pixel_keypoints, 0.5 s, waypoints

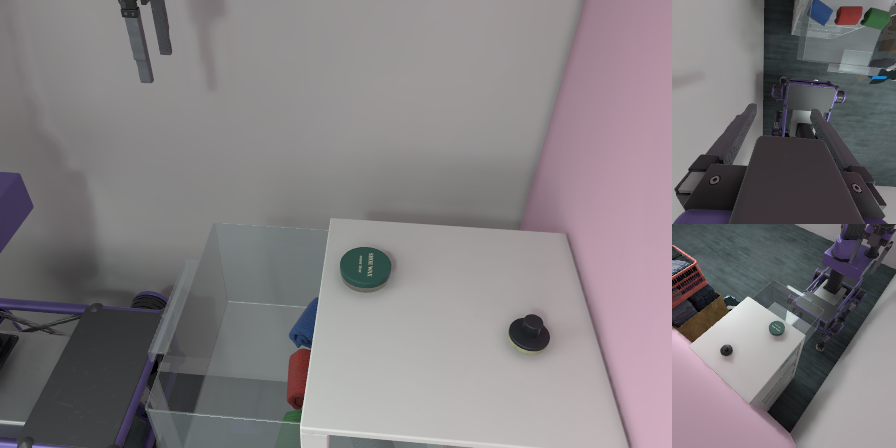R -268 -244 893, -1 75 66, -9 66 -75, 80. Camera 1539, 1 -75 -66

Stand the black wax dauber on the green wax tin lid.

R325155492
